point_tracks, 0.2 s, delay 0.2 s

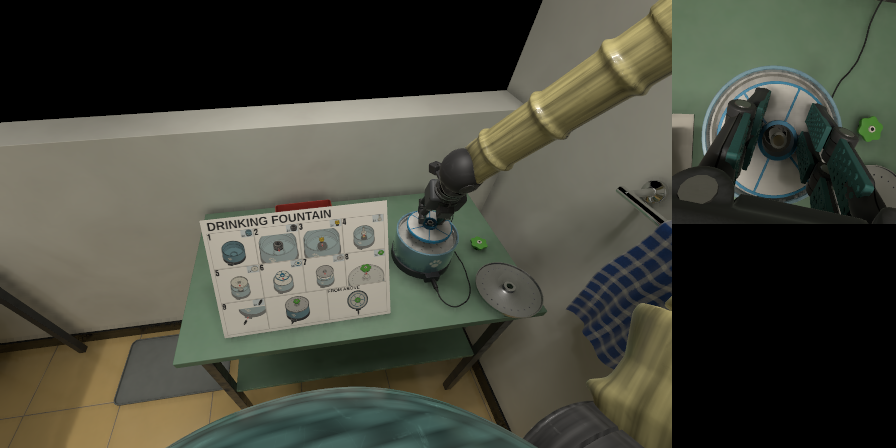R 255 -27 814, 3 33 94, 100 5 -5, 37. Base. Head -13 46. Camera 1537, 0 -69 -72
0: (444.2, 193.9, 0.700)
1: (419.5, 212.2, 0.815)
2: (441.2, 213.3, 0.812)
base: (0.000, 0.000, 0.000)
head: (-0.235, 0.807)

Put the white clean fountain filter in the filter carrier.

0: (440.7, 205.4, 0.725)
1: (419.0, 221.3, 0.840)
2: (436.5, 222.3, 0.837)
